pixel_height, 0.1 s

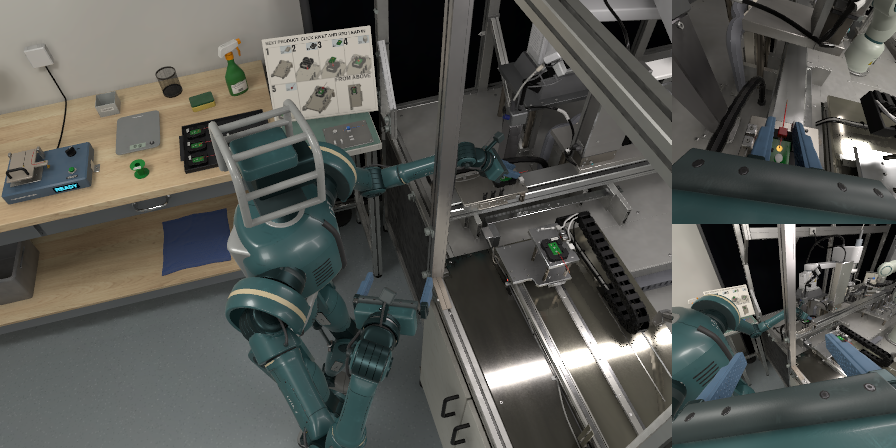R 38 936 587, 29 28 91, 95 -15 -26, 110. L 438 1299 1203, 79 59 17, 22 -1 -98, 25. Base. Camera 1368, -7 78 62, 100 9 0

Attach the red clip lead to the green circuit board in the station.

L512167085 B500500500
